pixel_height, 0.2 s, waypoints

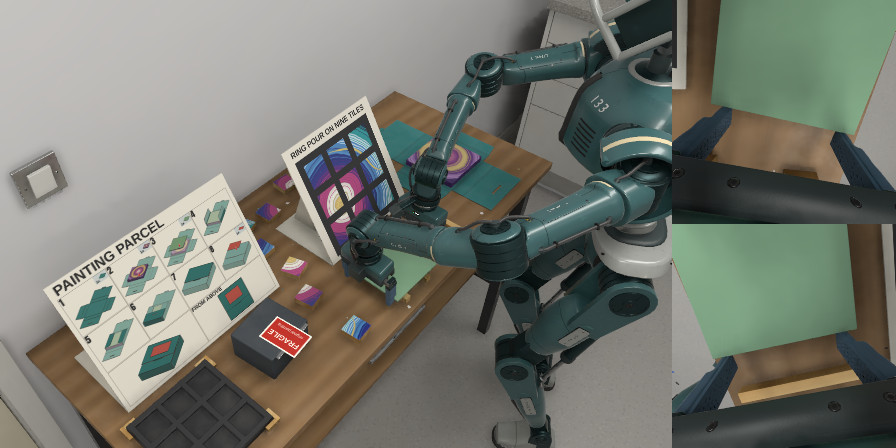R 189 1089 1009, -9 99 -9, -74 0 67, 110. L 74 1088 880, 8 99 11, 74 2 -67, 110. Base. Camera 1129, 0 71 70, 100 0 0

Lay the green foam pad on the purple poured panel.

R414239055499500500500 L369280054501500499500 B500500500
